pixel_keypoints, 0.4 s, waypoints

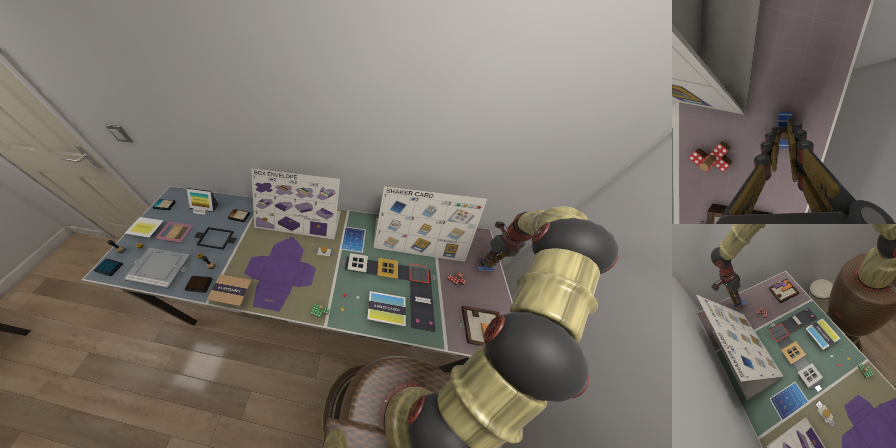R 663 167 987, 0 61 79, 100 -5 3, 11. Base. Camera 926, 0 -62 -79

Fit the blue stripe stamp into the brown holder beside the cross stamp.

R671524455652547459657547459 B500500500
